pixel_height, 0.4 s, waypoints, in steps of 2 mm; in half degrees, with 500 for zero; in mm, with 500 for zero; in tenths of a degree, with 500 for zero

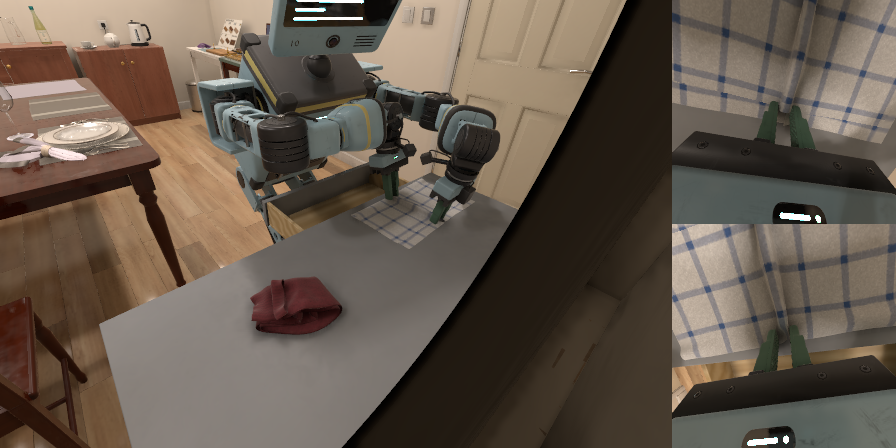R 167 438 759, 18 97 -18, -71 0 -70, 17. L 268 438 649, -14 98 14, 73 0 69, 18. Base. Camera 1253, 1 58 81, 100 -2 0

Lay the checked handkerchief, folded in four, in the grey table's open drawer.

R391194406498500500491 L437217405499500499489
